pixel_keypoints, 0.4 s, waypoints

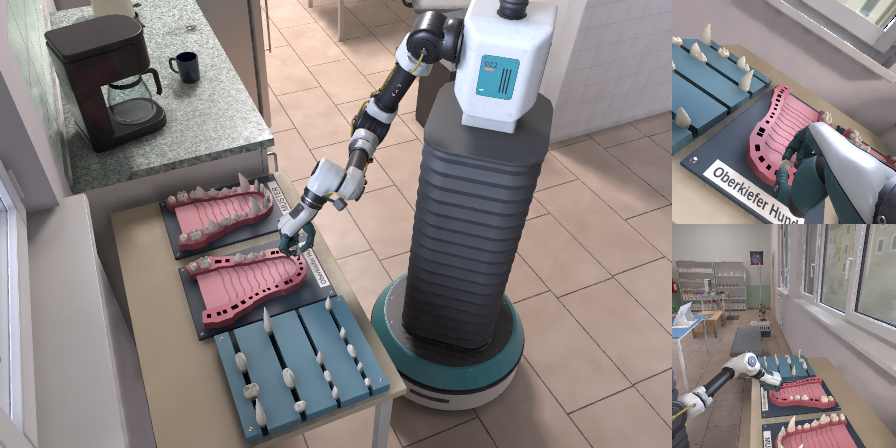R -99 78 1529, 4 83 55, -88 29 -38, 2, tips 18 34 106, 18 58 108, 7 44 67, -10 41 60, -21 40 54. Base. Camera 1145, 0 -72 -69

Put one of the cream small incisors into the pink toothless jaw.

R458486503463544501458546502t500503499i501498499m500500500r500500500l500500499 B500500500
